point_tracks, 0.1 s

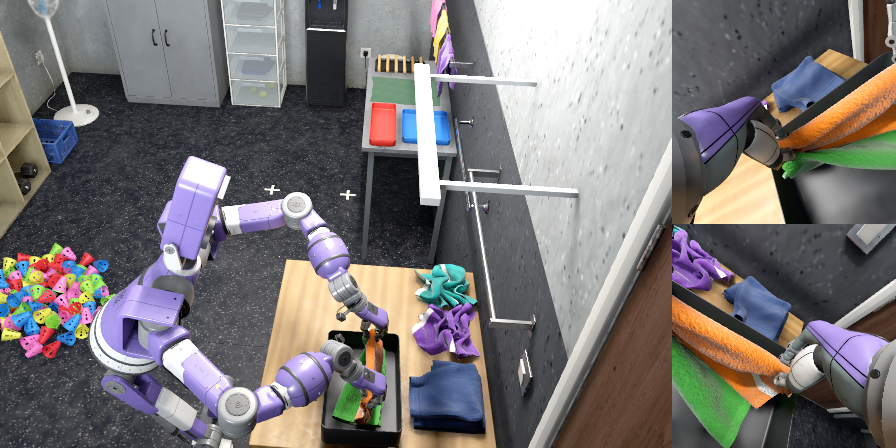R 96 488 1668, -5 75 66, 99 11 -5, 5, tips 15 33 125, 22 53 125, 2 53 126, -13 48 122. L 114 351 1826, -5 75 66, -99 -11 5, 4, tips 18 -34 125, 22 -54 126, 6 -53 126, -13 -48 122. Base. Camera 2391, 2 -75 -66
0: (373.0, 370.9, 1.589)
1: (364.7, 395.2, 1.669)
2: (373.4, 396.3, 1.668)
3: (0.015, 0.033, 0.125)
4: (0.022, 0.053, 0.125)
5: (0.002, 0.053, 0.126)
6: (-0.013, 0.048, 0.122)
10: (375.7, 311.4, 1.747)
11: (368.0, 336.2, 1.827)
12: (375.8, 337.1, 1.826)
13: (0.018, -0.034, 0.125)
14: (0.022, -0.054, 0.126)
15: (0.006, -0.053, 0.126)
16: (-0.013, -0.048, 0.122)
base: (0.000, 0.000, 0.000)

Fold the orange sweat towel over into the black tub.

0: (377.0, 367.2, 1.578)
1: (370.0, 392.1, 1.657)
2: (377.3, 392.9, 1.656)
3: (0.020, 0.073, 0.105)
4: (0.019, 0.032, 0.115)
5: (0.005, 0.039, 0.120)
6: (-0.012, 0.047, 0.122)
10: (379.0, 307.5, 1.736)
11: (372.5, 332.7, 1.816)
12: (379.1, 333.4, 1.814)
13: (0.020, -0.073, 0.106)
14: (0.019, -0.030, 0.115)
15: (0.005, -0.041, 0.119)
16: (-0.012, -0.047, 0.121)
